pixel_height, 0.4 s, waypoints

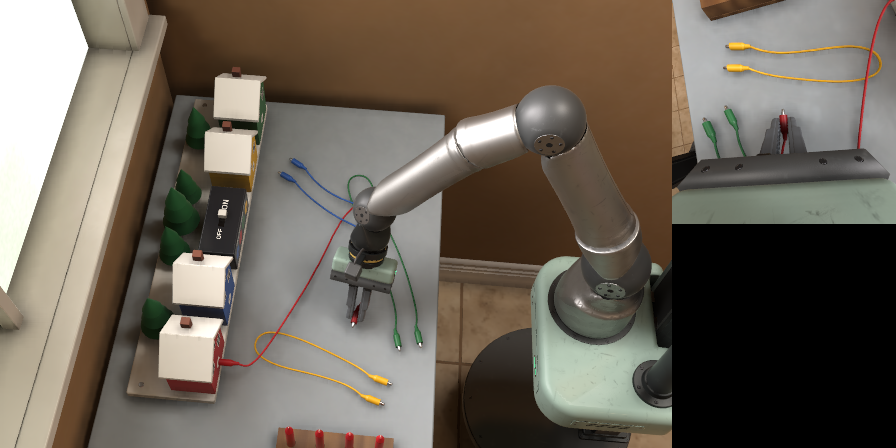R 37 1410 655, -13 87 -47, -96 0 27, 11. Camera 1441, 0 86 51, 100 0 0

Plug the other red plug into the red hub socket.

R336282082500545500489
